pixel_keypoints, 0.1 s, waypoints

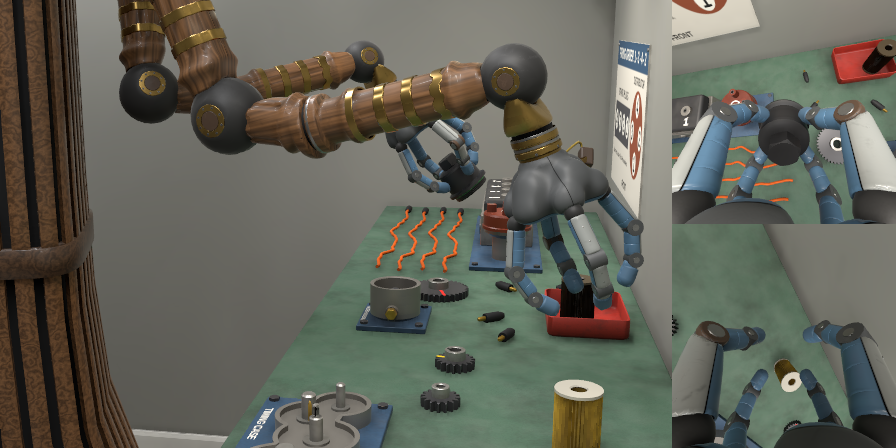R 318 81 1175, 36 93 13, 7 11 -99, 79, tips 0 -49 179, 50 0 179, 0 50 179, -50 0 179. L 237 -103 1824, 65 75 10, 32 -15 -94, 63, tips 0 42 178, 42 0 178, 0 -41 178, -41 1 178. Base. Camera 500, 0 -98 -21

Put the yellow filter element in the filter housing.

R732465459738594462759621464t500501500i500500500m500500500r500500500 L580352500626415504610426496t500480491i469502485m500529487r530501486 B500500500
